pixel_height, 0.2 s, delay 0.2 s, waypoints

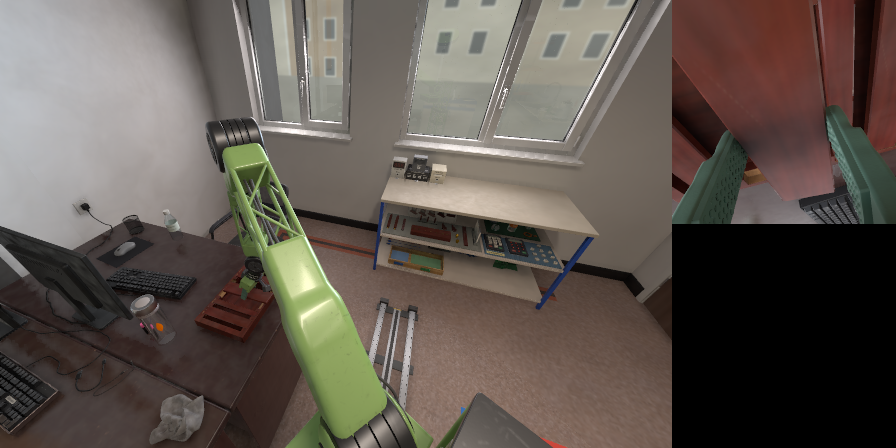R -388 888 726, -38 92 7, -32 -6 -94, 55. Base. Camera 979, 0 58 81, 100 0 0

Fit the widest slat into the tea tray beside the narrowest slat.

R241294059498501500491 B500500499
